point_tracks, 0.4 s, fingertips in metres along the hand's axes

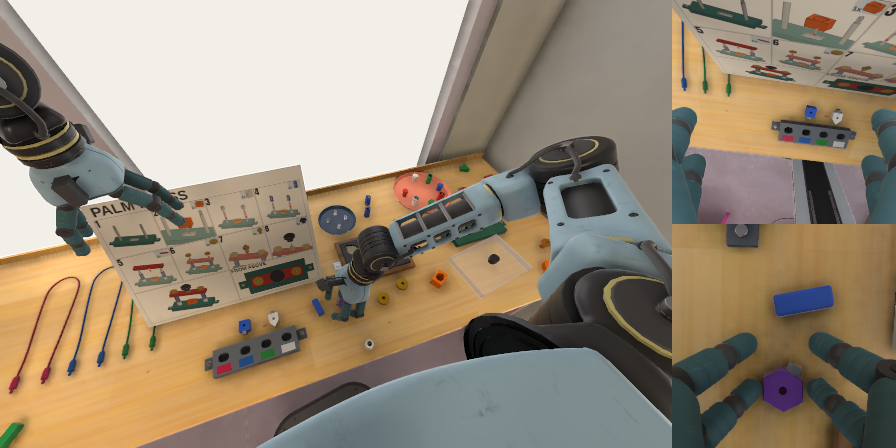R 7 194 620, -32 67 67, -34 -74 58, 33, tips 19 -25 131, 19 24 131, -19 24 130, -19 -24 130. L -320 1 398, 0 62 79, 91 -33 26, 112, tips 19 66 131, 19 -66 131, -19 -66 131, -19 66 131. Base. Head -25 52. Camera 633, 0 -61 -79
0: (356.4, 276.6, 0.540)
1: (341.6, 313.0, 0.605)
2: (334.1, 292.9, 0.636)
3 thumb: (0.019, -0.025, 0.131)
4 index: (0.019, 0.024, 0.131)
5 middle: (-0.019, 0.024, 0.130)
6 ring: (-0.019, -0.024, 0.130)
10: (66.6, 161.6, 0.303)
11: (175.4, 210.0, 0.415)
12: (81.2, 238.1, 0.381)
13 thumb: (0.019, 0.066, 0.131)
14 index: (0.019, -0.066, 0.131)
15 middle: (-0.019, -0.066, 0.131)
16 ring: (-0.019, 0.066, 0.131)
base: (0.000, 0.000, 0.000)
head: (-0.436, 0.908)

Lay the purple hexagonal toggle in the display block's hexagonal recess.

0: (356.6, 275.9, 0.538)
1: (342.3, 313.7, 0.601)
2: (333.8, 291.6, 0.635)
3 thumb: (0.019, -0.027, 0.131)
4 index: (0.019, 0.027, 0.131)
5 middle: (-0.019, 0.028, 0.131)
6 ring: (-0.019, -0.028, 0.131)
10: (66.8, 161.6, 0.303)
11: (175.6, 210.0, 0.415)
12: (81.4, 238.0, 0.381)
